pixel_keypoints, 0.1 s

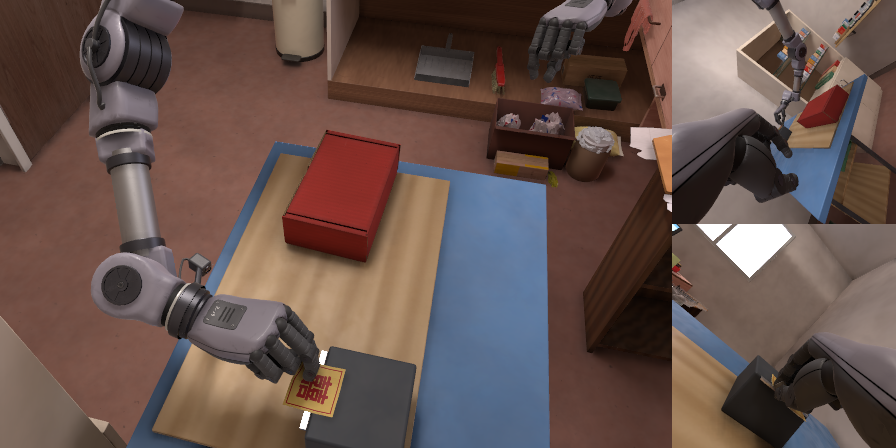R -37 169 653, 60 71 38, 74 -30 -60, 0, tips 14 43 123, 21 53 125, 5 52 126, -11 40 62, -27 38 56. L 358 -260 939, -19 93 32, 74 -8 67, 11, tips 15 -28 124, 22 -65 125, 5 -43 74, -11 -40 66, -27 -38 60. Base. Camera 1515, 0 -66 -75

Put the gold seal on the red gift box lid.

R412604478462708494474706497t507539475i498481490m500478486r500500497l500500498 L728164500t500500500i500500500m500500499r500500500l500500500 B500500500
